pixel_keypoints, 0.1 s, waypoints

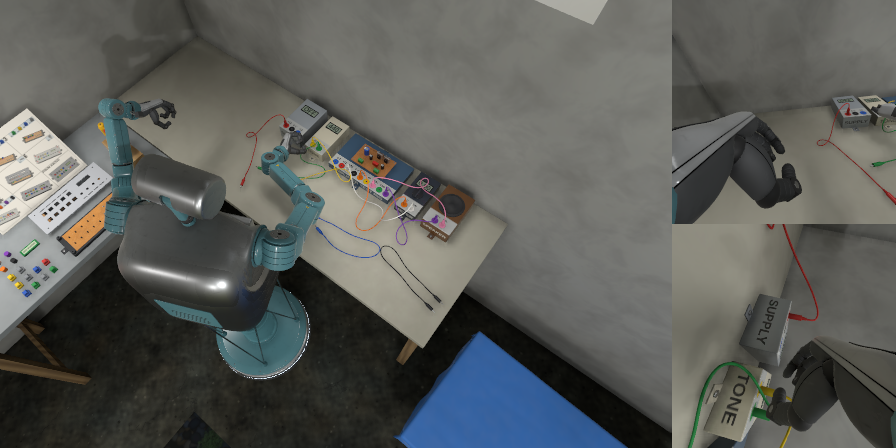R -127 -333 1772, 82 -8 56, -28 -92 28, 9, tips 17 30 107, 18 64 108, 6 43 74. L -616 -387 1621, 51 49 71, -25 87 -42, 9, tips 17 -30 106, 18 -65 108, 6 -43 74. Base. Camera 1527, -3 -44 -90

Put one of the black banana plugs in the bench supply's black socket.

R443378500470381501468376499t500500500i500501500m500500500 L312314500t499500500i500500500m499500499 B500499500
